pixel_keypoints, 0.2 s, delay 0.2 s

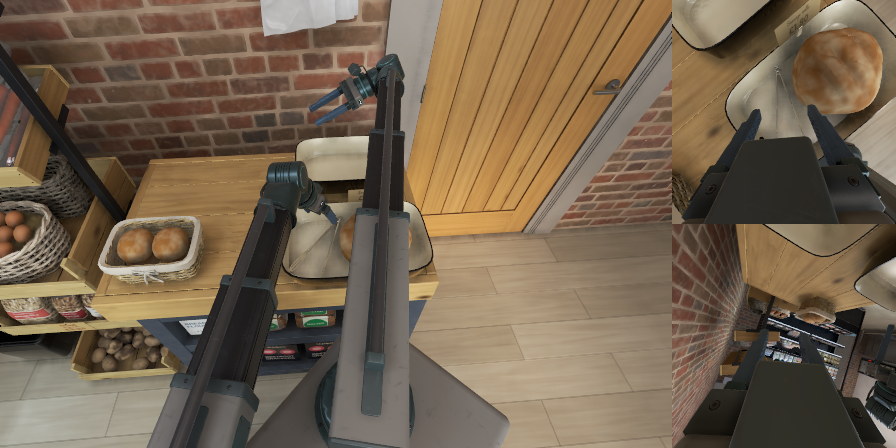R -57 -318 987, -87 44 22, 33 85 -40, 45. L -40 -25 886, 22 27 94, 86 39 -32, 69. Camera 837, 0 -63 -78

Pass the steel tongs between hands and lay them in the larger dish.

done
